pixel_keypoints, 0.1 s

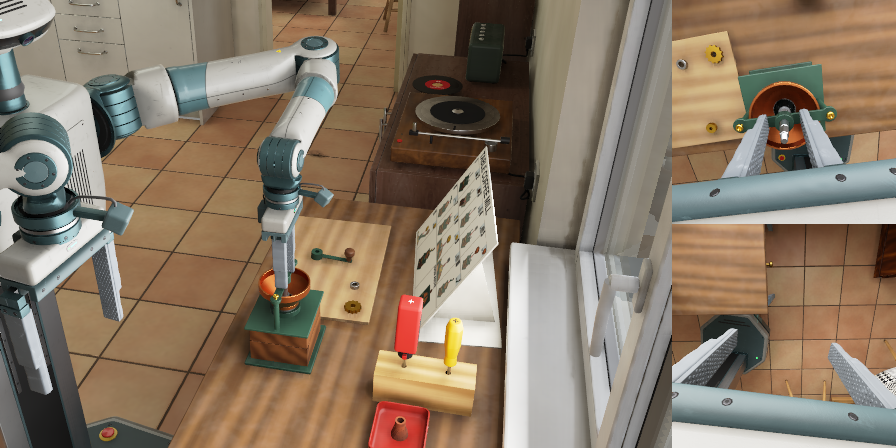R -313 146 917, -1 84 54, -36 50 -79, 128. L -101 99 1496, -1 84 54, -20 53 -83, 44. Base. Camera 1080, 1 -84 -54

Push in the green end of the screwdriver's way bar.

R225558500279624500202738500 L445471485443563485451535486 B500500500
